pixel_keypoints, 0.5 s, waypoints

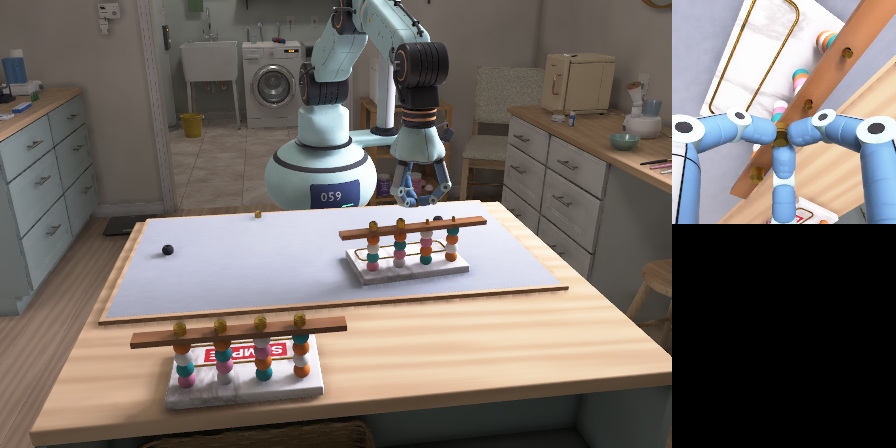R 146 -35 1065, 1 93 38, 25 36 -90, 10, tips 0 -15 132, 10 6 132, -11 6 132. Base. Camera 516, -1 -92 -38

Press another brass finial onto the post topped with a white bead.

R593374489588467485593474493t500509494i489493491m511491490 B500500500
